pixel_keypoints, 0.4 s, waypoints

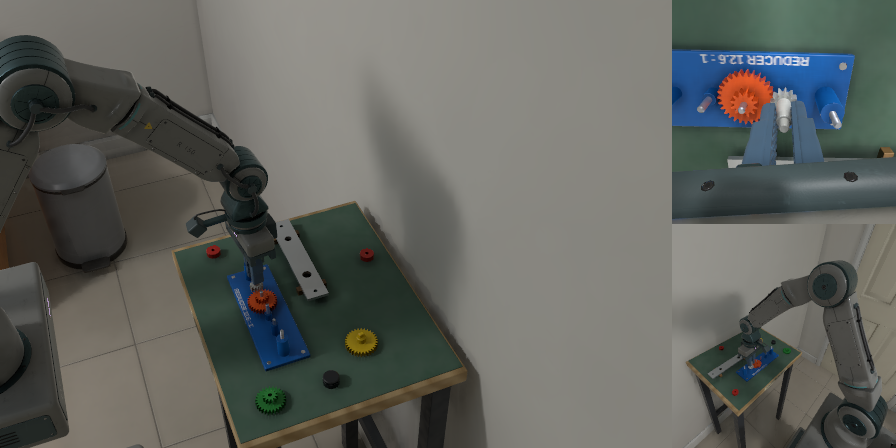R -144 88 1358, 3 75 66, -47 -57 67, 11. Base. Camera 1014, -2 -75 -66

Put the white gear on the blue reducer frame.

R411502504421581506417571501 B500500500
